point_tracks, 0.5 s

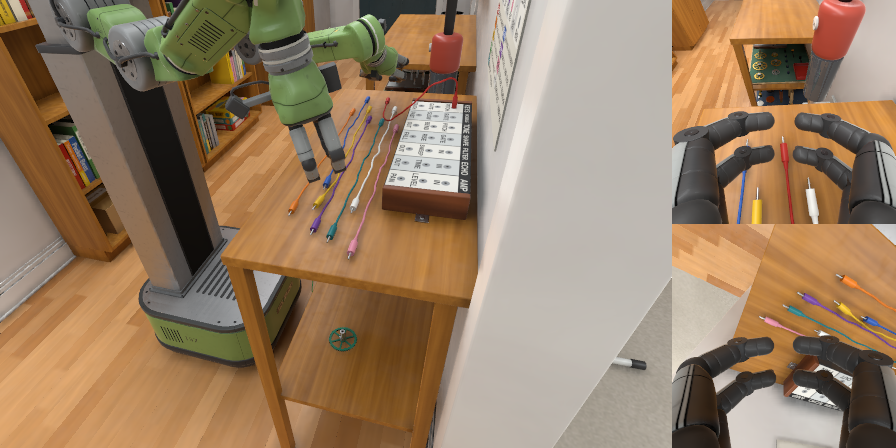R -18 -80 555, 24 73 64, -24 -59 77, 16, tips 18 -16 130, 18 16 131, -18 16 130, -18 -16 131. L 142 -420 1072, 33 -8 94, 93 19 -31, 17, tips 18 17 131, 18 -17 130, -18 -17 131, -18 17 130. Base. Camera 1183, -4 -79 -61
0: (296.6, 87.1, 0.479)
1: (325.0, 173.2, 0.541)
2: (319.6, 161.0, 0.569)
3: (0.018, -0.016, 0.130)
4: (0.018, 0.016, 0.131)
5: (-0.018, 0.016, 0.130)
6: (-0.018, -0.016, 0.131)
10: (376.5, 57.6, 0.959)
11: (392.9, 72.1, 1.067)
12: (379.8, 71.2, 1.078)
13: (0.018, 0.017, 0.131)
14: (0.018, -0.017, 0.130)
15: (-0.018, -0.017, 0.131)
16: (-0.018, 0.017, 0.130)
base: (0.000, 0.000, 0.000)

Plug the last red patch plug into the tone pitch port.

0: (296.7, 87.2, 0.479)
1: (325.0, 173.2, 0.541)
2: (319.7, 161.1, 0.569)
3: (0.018, -0.017, 0.130)
6: (-0.018, -0.015, 0.131)
10: (382.7, 74.9, 0.982)
11: (394.4, 86.9, 1.094)
12: (381.3, 86.4, 1.102)
15: (-0.018, -0.017, 0.130)
